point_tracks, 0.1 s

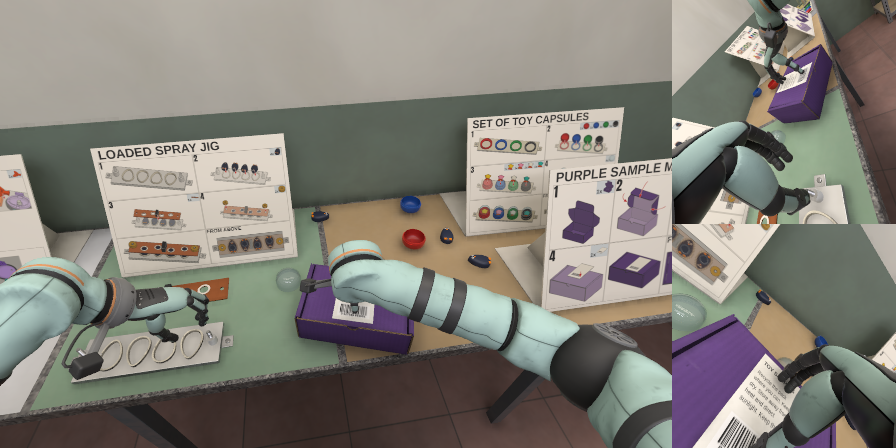R 41 125 632, 3 72 70, 19 -69 70, 63, tips 9 -8 103, 17 70 105, 3 65 105. L -244 170 521, 4 72 69, -75 48 -45, 33, tips 13 -17 105, 18 -62 105, 3 -62 105. Base. Camera 1406, -1 -74 -67
0: (356.8, 245.4, 0.549)
1: (352.4, 303.9, 0.603)
2: (358.4, 269.4, 0.661)
3: (0.009, -0.008, 0.103)
4: (0.017, 0.070, 0.105)
5: (0.003, 0.065, 0.105)
10: (154.1, 283.8, 0.438)
11: (170.2, 337.1, 0.509)
12: (201.2, 316.8, 0.533)
13: (0.013, -0.017, 0.105)
14: (0.018, -0.062, 0.105)
15: (0.003, -0.062, 0.105)
base: (0.000, 0.000, 0.000)

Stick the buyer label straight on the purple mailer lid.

0: (358.4, 238.2, 0.539)
1: (353.7, 298.7, 0.592)
2: (359.8, 264.3, 0.651)
3: (0.009, -0.009, 0.104)
4: (0.018, 0.070, 0.106)
5: (0.003, 0.064, 0.106)
10: (154.6, 283.3, 0.439)
11: (170.6, 336.5, 0.511)
12: (201.4, 316.4, 0.534)
